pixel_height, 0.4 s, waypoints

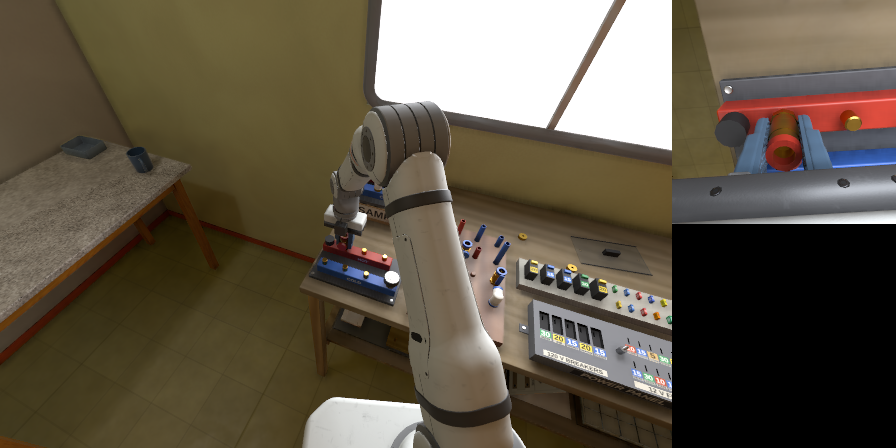R 26 704 603, 0 100 0, 93 0 -37, 26. Base. Camera 743, 0 72 70, 100 0 0

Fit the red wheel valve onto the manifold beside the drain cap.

R344242039500500500510 B500500500
